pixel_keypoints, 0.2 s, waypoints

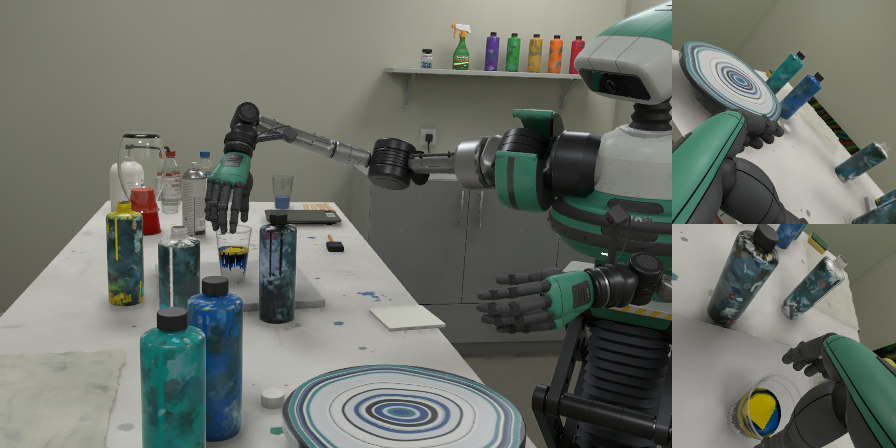R -198 -6 1422, -3 98 21, -14 20 -97, 90, tips 15 -5 125, 21 100 126, 4 101 125, -13 101 122, -28 100 105. L 237 97 1054, -90 5 43, 42 -18 89, 96, tips 15 11 123, 21 -105 124, 4 -105 125, -13 -106 122, -28 -103 103. Camera 433, 3 -98 -20

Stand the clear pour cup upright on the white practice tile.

R401418503408499501394516506t500502500i500498500m500500500r500496500l500497502 L741594500t500500500i500501500m500500500r500500500l500500500
